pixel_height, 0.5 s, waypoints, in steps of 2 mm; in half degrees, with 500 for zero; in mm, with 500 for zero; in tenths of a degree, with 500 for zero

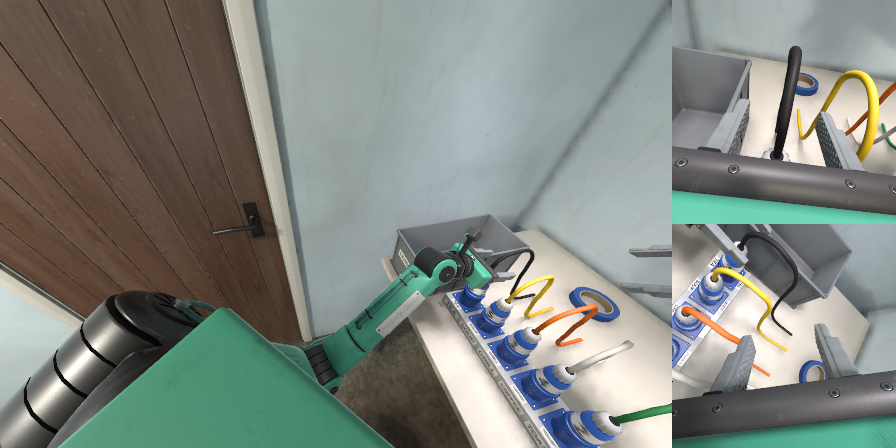R 546 329 253, -10 77 63, 46 -53 71, 60. L 427 469 380, 95 25 21, 22 1 -98, 66. Base. Camera 1491, 0 65 76, 100 0 0

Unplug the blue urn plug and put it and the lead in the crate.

R637269581 L476292443503499484500 B500500500
